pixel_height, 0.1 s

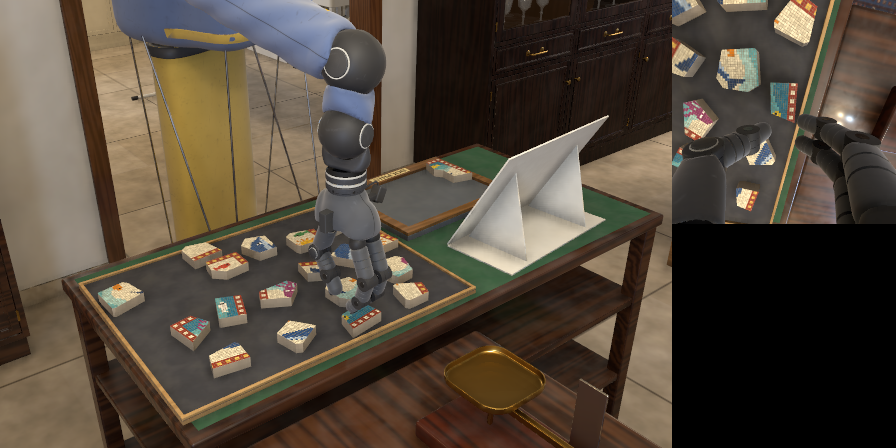R 5 622 979, 0 100 1, 70 1 -71, 31, tips 0 -28 176, 15 26 178, -15 26 178. Camera 710, -1 46 89, 100 2 0

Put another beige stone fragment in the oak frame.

R351292076500499500493t500502500i500497499m500497499
